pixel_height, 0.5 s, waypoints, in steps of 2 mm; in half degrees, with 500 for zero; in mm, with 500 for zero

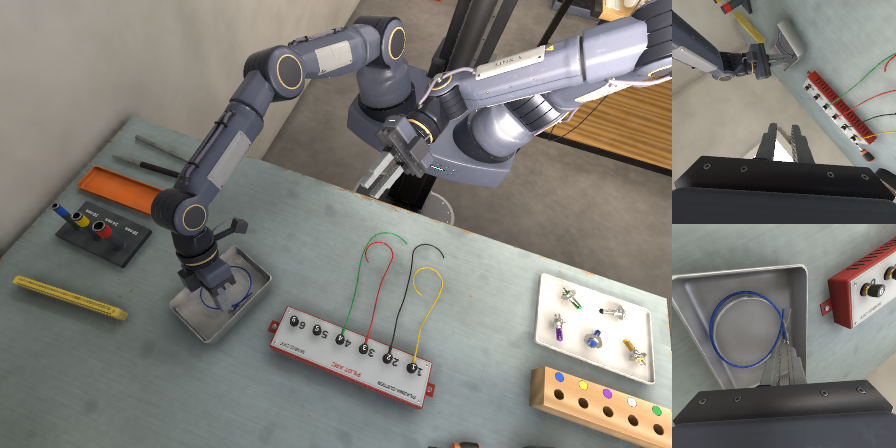R -187 721 218, 17 90 -40, 70 -40 -60, 10. L 97 535 382, -62 33 -71, 66 71 -25, 20. Camera 1623, 5 87 49, 100 -6 0

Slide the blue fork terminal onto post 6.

R221303449502500501500 L372185544
